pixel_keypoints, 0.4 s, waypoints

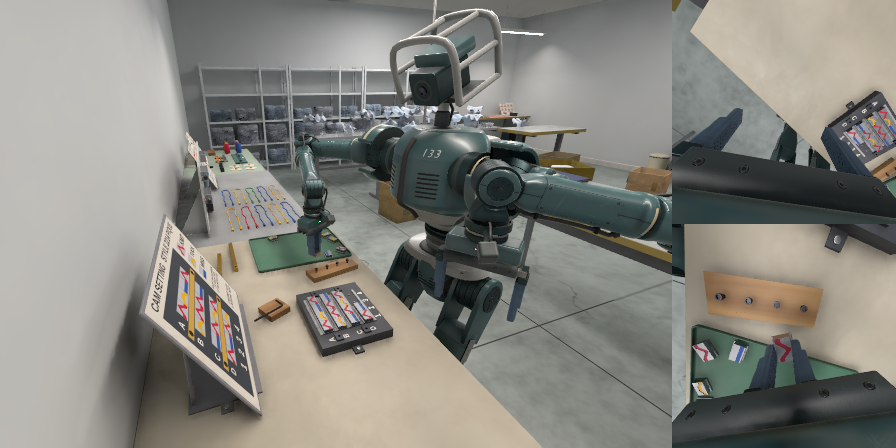R -72 85 1110, 0 93 38, -60 30 -74, 21. L 238 132 575, 0 93 38, -82 -22 53, 110. Base. Camera 574, 0 -92 -38

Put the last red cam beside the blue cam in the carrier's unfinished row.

R499514363504567364495572375 L647518499599594500677632500 B500500500
